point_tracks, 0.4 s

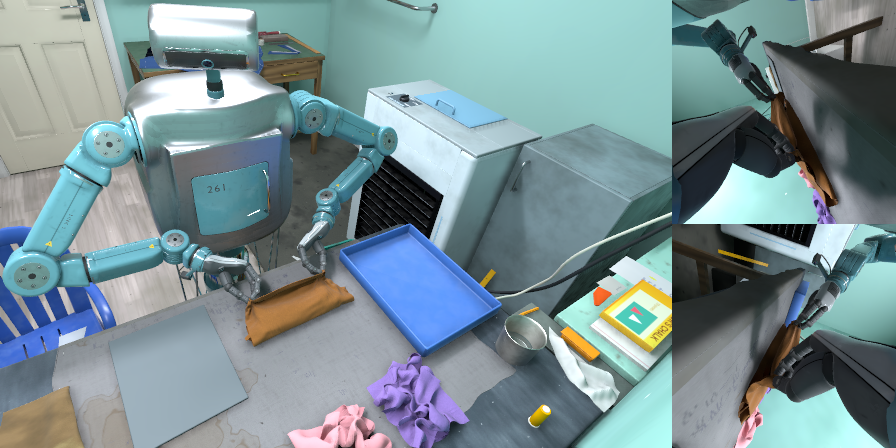R -219 186 953, 50 82 -28, 83 -37 42, 0, tips 16 44 121, 20 57 125, 5 56 124. L -43 129 1044, 38 86 -35, 85 -17 50, 0, tips 14 -42 122, 20 -56 125, 4 -55 124. Base. Camera 814, 9 -77 -64
0: (226.9, 256.8, 0.986)
1: (243.5, 299.2, 0.949)
2: (251.0, 295.6, 0.957)
3: (0.016, 0.044, 0.121)
4: (0.020, 0.057, 0.125)
5: (0.005, 0.056, 0.124)
10: (303.9, 232.2, 1.086)
11: (322.6, 269.3, 1.049)
12: (316.2, 271.0, 1.039)
13: (0.014, -0.042, 0.122)
14: (0.020, -0.056, 0.125)
15: (0.004, -0.055, 0.124)
base: (0.000, 0.000, 0.000)

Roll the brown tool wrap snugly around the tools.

0: (227.0, 259.9, 0.998)
1: (243.7, 300.9, 0.954)
2: (251.1, 297.3, 0.963)
3: (0.017, 0.058, 0.115)
4: (0.020, 0.045, 0.120)
5: (0.005, 0.052, 0.122)
10: (302.9, 235.4, 1.099)
11: (322.1, 271.0, 1.055)
12: (315.7, 272.7, 1.045)
13: (0.017, -0.060, 0.114)
14: (0.020, -0.042, 0.119)
15: (0.005, -0.050, 0.122)
